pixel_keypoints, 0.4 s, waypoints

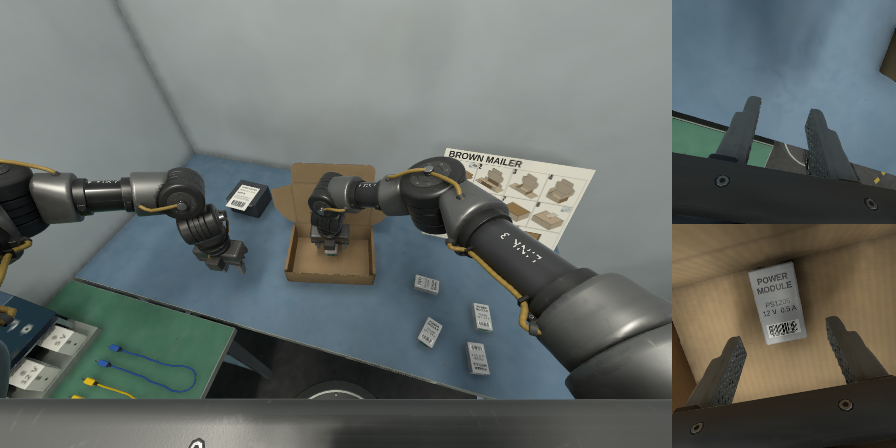R -15 68 824, 1 42 91, 100 3 -3, 70. L -282 123 701, 0 59 81, 99 11 -8, 40. Base. Head 0 52. Camera 751, 0 -62 -79

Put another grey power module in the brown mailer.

R508505394494526414522542392 L381531499
